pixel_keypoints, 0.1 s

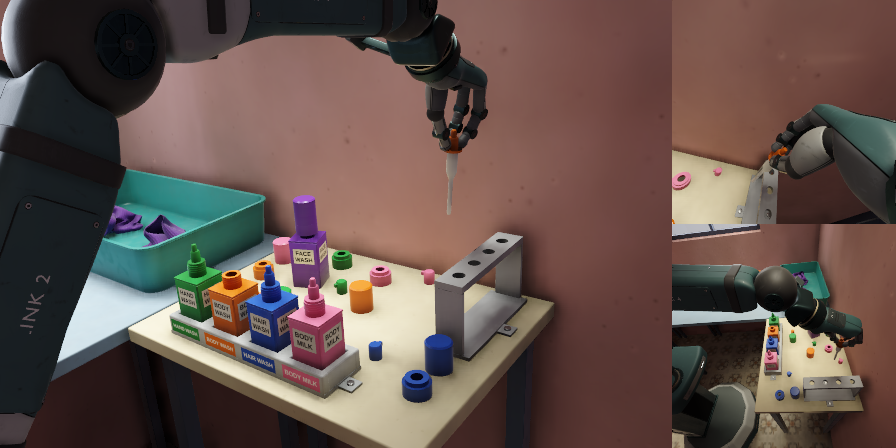R 156 -116 842, 4 80 60, 81 -38 45, 5, tips 15 35 124, 24 54 125, 7 58 125. Base. Camera 1269, -7 -93 -35

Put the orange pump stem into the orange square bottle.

R581253497570384496580377495t501512496i499494498m499493497 B500500500
